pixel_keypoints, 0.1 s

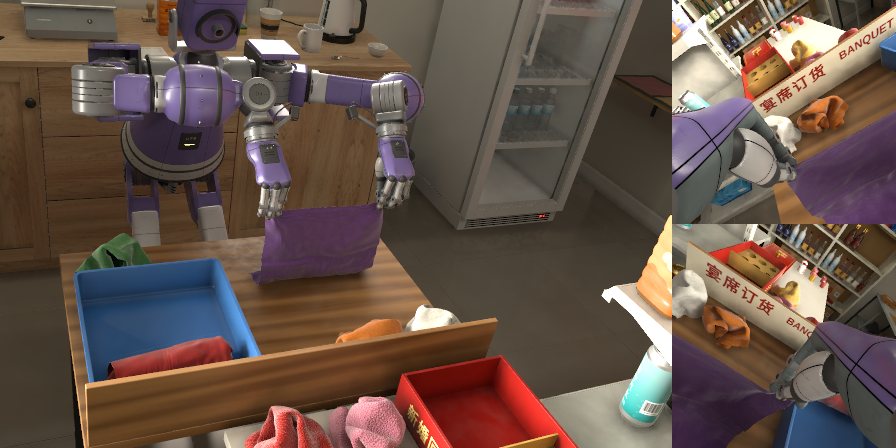R -122 -26 1372, -11 84 54, 38 54 -75, 0, tips 13 46 125, 23 49 125, 2 50 128, -13 47 122. L 97 -44 1468, -21 84 50, -38 -54 75, 0, tips 15 -40 125, 21 -51 126, 4 -47 125, -13 -47 122. Base. Camera 927, 16 -84 -52

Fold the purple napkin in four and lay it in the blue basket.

R444415492438490494442501491t504519493i497488495m502491495r500500500 L562407494546479494550486494t502479492i499512495m500504498r500499500 B500500500
